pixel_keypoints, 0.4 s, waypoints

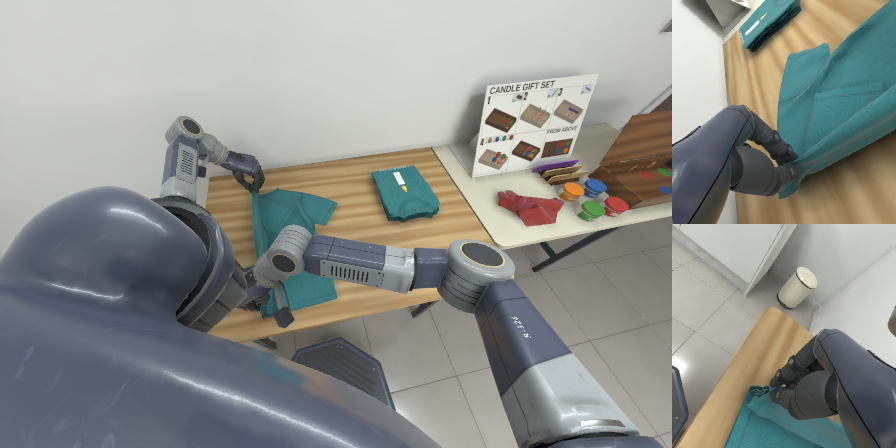R -186 193 553, 0 57 82, -98 17 -11, 0, tips 14 39 125, 22 50 126, 2 49 125, -13 47 122, -27 48 109. L -268 -117 760, 0 56 83, -98 17 -12, 0, tips 17 -37 125, 22 -52 126, 8 -50 126, -12 -47 122, -28 -49 109. Base. Head 30 56. Camera 1434, 0 -56 -83

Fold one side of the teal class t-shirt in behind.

R399602538421623531412626532t506541477i496476488m503490494r500500500l500501500 L402413526411455523417454523t504458477i496524488m497512493r500499500l501499500 B500500500 E500500
